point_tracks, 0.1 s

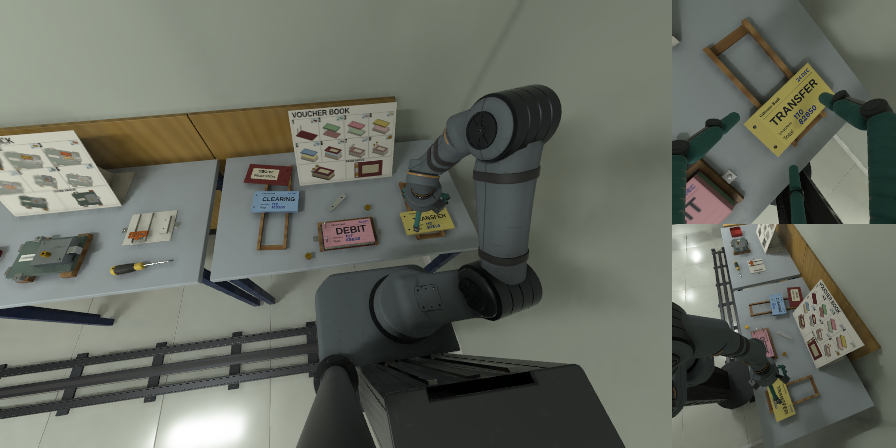R 317 -43 826, 33 29 90, 93 -28 -25, 128. Base. Camera 807, 0 -47 -88
0: (421.5, 198.8, 0.718)
1: (400.8, 217.0, 0.845)
2: (441.9, 205.4, 0.808)
base: (0.000, 0.000, 0.000)

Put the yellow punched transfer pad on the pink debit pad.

0: (425.1, 197.6, 0.735)
1: (411.1, 217.1, 0.863)
2: (451.7, 202.4, 0.804)
